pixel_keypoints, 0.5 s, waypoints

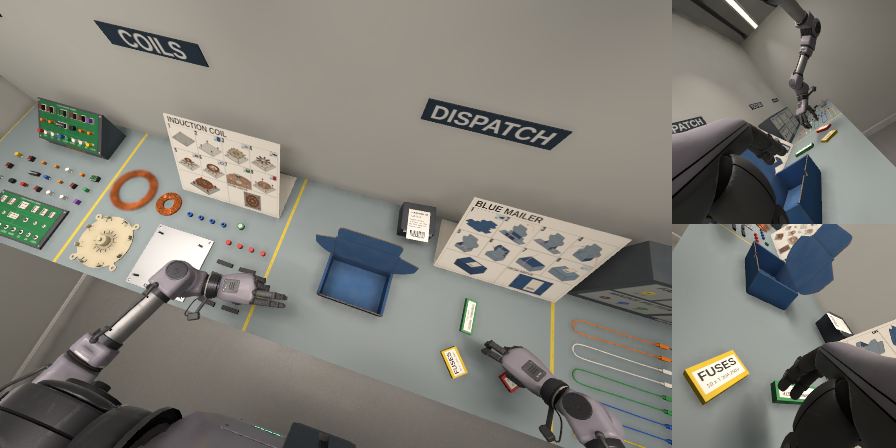R 467 399 739, 6 33 94, -60 -75 30, 68, tips 15 6 125, 24 89 126, 5 89 125, -11 40 66, -27 38 60. L -195 218 736, 56 36 75, -82 12 56, 96, tips 15 12 123, 26 -105 124, 5 -106 125, -11 -40 66, -27 -37 60. Base. Camera 1788, 0 -36 -93

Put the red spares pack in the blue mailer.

R721752495701755496680713495t500500500i500500500m500500500r500500499l500500500 L395602500t500500500i500500500m500501500r500500500l500500500
